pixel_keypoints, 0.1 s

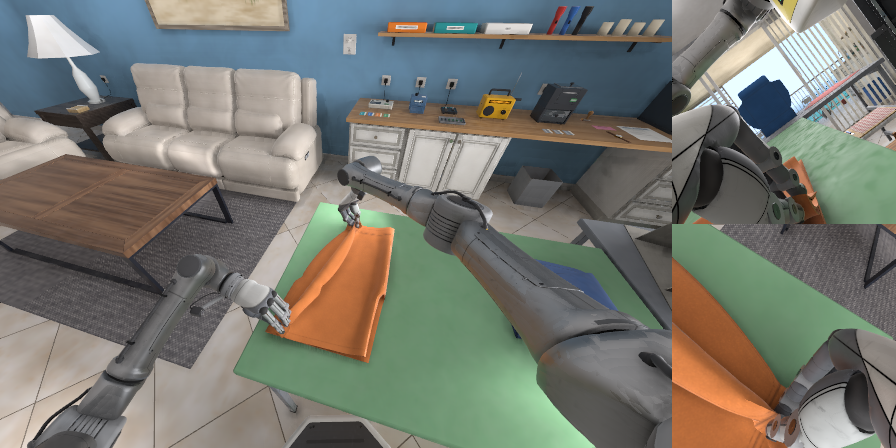R 76 2 863, 37 78 50, -84 5 54, 0, tips 18 47 134, 18 62 135, 5 57 136, -11 54 132. L -144 263 584, 55 74 39, -75 22 62, 0, tips 17 -41 135, 27 -55 136, 7 -56 138, -11 -51 132. Base. Camera 636, 0 -73 -69

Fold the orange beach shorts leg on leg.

R508459500t499500496i504501499m501512500r500516501 L411607500t499496495i497495499m499489498r499482501 B500500500
